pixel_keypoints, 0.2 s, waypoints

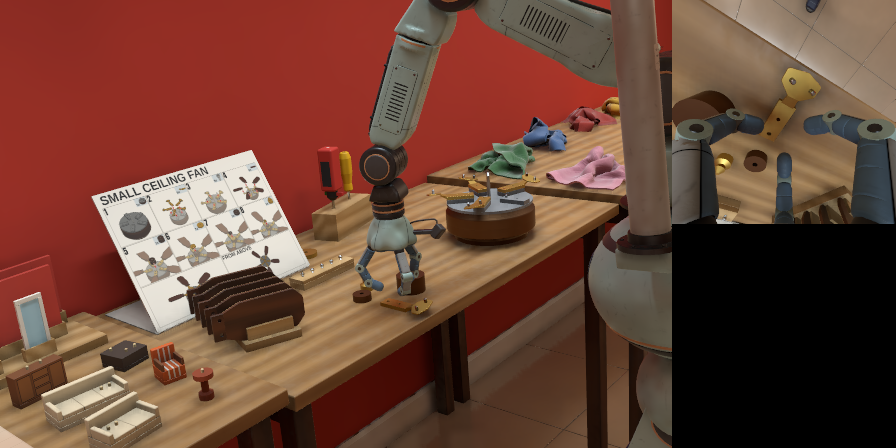R 116 126 1551, 11 95 28, -69 28 -67, 48, tips 0 -32 133, 28 16 133, -28 16 133. Base. Camera 617, -11 -95 -29

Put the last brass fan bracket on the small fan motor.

R553509501571588502547607499t500500501i500500500m500500500 B500500500
